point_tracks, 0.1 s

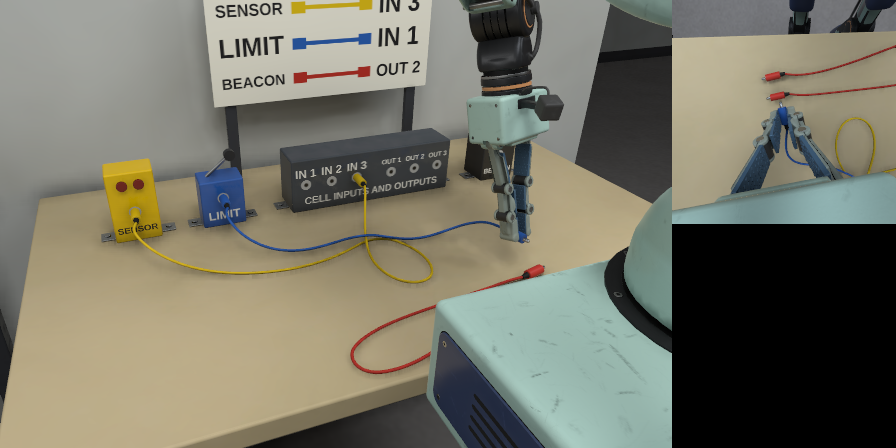R 251 0 791, 15 94 29, -81 29 -51, 13. Base. Camera 1250, 0 -88 -48
0: (508.7, 138.3, 0.756)
1: (521.2, 219.6, 0.799)
2: (506.2, 226.3, 0.782)
base: (0.000, 0.000, 0.000)

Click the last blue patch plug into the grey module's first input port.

0: (492.4, 120.6, 0.742)
1: (504.4, 202.7, 0.790)
2: (498.9, 208.0, 0.776)
